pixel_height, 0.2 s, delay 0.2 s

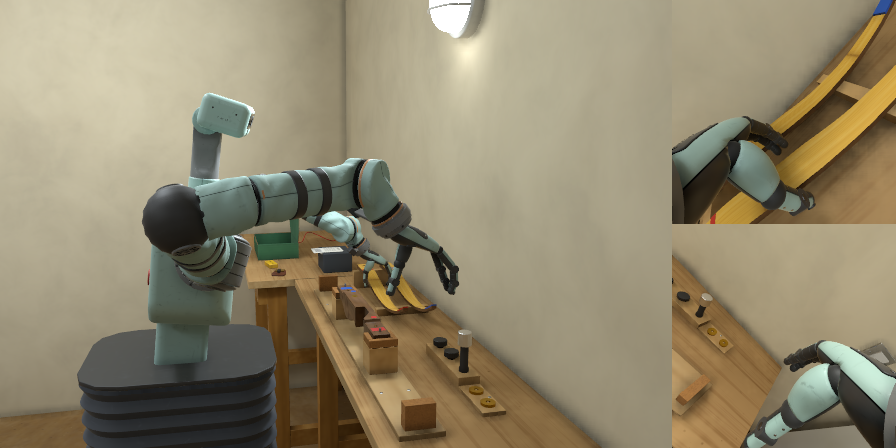R 135 282 939, 0 100 0, 98 0 19, 81, tips 13 -10 103, 18 89 104, 3 90 105. L 125 524 1797, 0 100 0, -98 0 -19, 58, tips 13 -4 104, 18 -74 105, 4 -75 105. Base. Camera 583, 0 18 98, 100 1 0

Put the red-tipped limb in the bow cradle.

R419287301500500500500t500500500 L377286049500500500499t500500500m500499500 B500500500
